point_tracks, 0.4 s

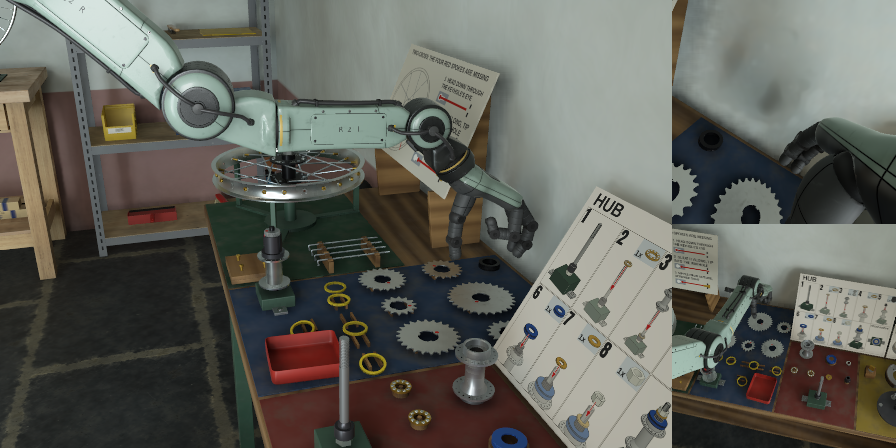R 259 41 1155, 2 93 38, 99 -8 15, 88, tips 20 3 148, 31 109 150, 8 110 150, -14 49 80. Base. Camera 586, -1 -92 -38
0: (489.9, 180.7, 1.110)
1: (455.1, 249.3, 1.148)
2: (514.7, 244.1, 1.163)
3: (0.020, 0.003, 0.148)
4: (0.031, 0.109, 0.150)
5: (0.008, 0.110, 0.150)
6: (-0.014, 0.049, 0.080)
base: (0.000, 0.000, 0.000)

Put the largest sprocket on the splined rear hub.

0: (490.2, 182.7, 1.111)
1: (455.6, 251.3, 1.149)
2: (515.1, 245.9, 1.164)
4: (0.030, 0.109, 0.150)
